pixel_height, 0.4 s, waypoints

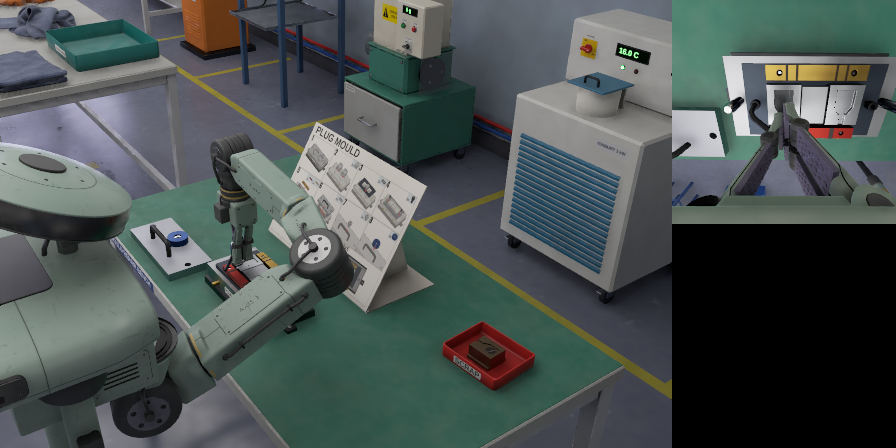R -206 884 1390, 1 100 1, 56 1 -83, 0. Base. Camera 984, 0 50 86, 100 0 0

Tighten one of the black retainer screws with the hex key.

R216240099499500500500 B500500500
